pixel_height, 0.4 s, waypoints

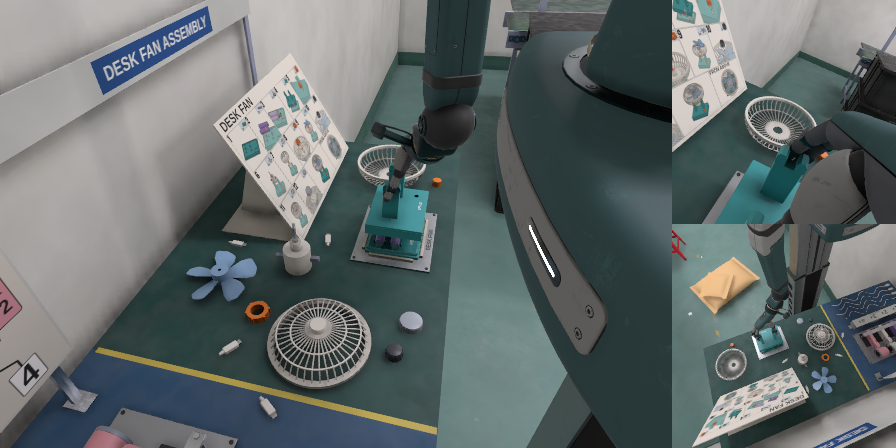R 97 462 699, -35 93 12, 30 -1 95, 81, tips 16 -2 125, 21 94 126, 4 95 126. Base. Camera 608, -2 63 78, 100 4 0

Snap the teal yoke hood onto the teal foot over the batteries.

R393185133500500500485t501522501i499483501m500490500 B500500500
